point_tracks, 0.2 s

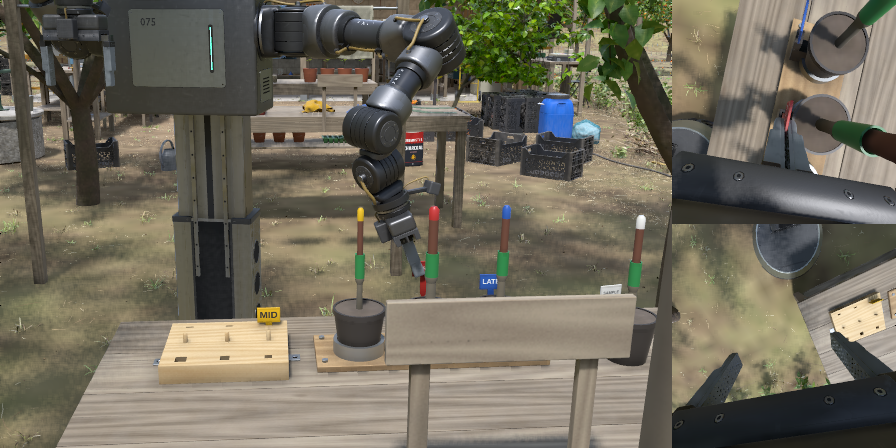R -494 -279 1416, 0 97 26, 99 4 -12, 110. L 154 86 1382, 37 89 27, 8 26 -96, 2. Base. Camera 588, 0 -97 -26
0: (74.2, 14.1, 1.384)
1: (48.0, 78.2, 1.424)
2: (111.8, 79.1, 1.408)
10: (394.8, 211.7, 1.350)
11: (417.8, 270.4, 1.371)
12: (415.6, 266.7, 1.393)
base: (0.000, 0.000, 0.000)

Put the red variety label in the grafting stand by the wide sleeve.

0: (74.2, 14.1, 1.384)
1: (47.9, 78.2, 1.424)
2: (111.8, 79.1, 1.408)
10: (395.0, 213.8, 1.351)
11: (418.0, 272.3, 1.374)
12: (415.9, 268.8, 1.394)
